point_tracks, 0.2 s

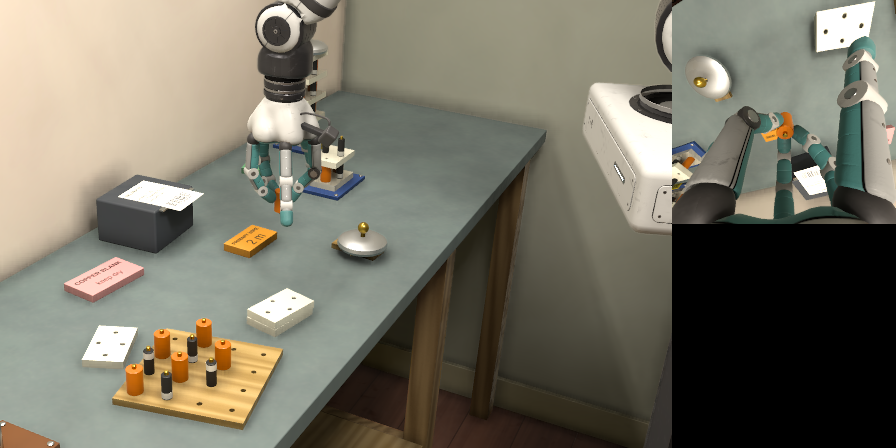R -81 -48 1358, -5 90 43, -98 -13 15, 15, tips 0 -15 146, 100 -32 140, 10 13 146, -8 12 145, -90 -29 145. Camera 673, 5 -90 -43
0: (282.8, 114.9, 1.307)
1: (292.0, 192.6, 1.355)
2: (269.6, 189.8, 1.361)
3: (0.000, -0.015, 0.146)
4: (0.100, -0.032, 0.140)
5: (0.010, 0.013, 0.146)
6: (-0.008, 0.012, 0.145)
7: (-0.090, -0.029, 0.145)

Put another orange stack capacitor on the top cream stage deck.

0: (291.3, 103.5, 1.353)
1: (295.5, 178.2, 1.403)
2: (283.0, 176.7, 1.406)
3: (0.000, 0.001, 0.136)
4: (0.099, -0.032, 0.141)
5: (0.001, -0.001, 0.137)
6: (-0.001, 0.001, 0.138)
